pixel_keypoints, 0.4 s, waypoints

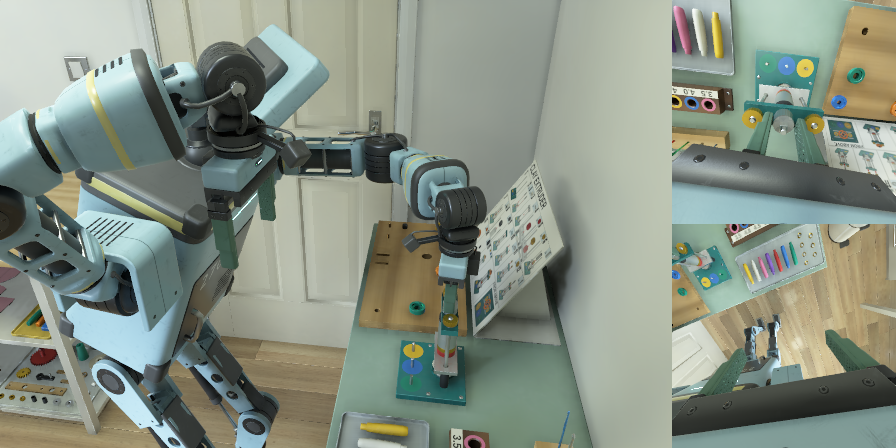R -114 13 746, 2 85 52, -30 50 -81, 110. L 223 149 1098, 2 85 52, 28 -51 82, 32. Base. Camera 904, -2 -85 -52

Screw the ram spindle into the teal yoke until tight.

R404389500 L618535498604600499623623499 B500500500
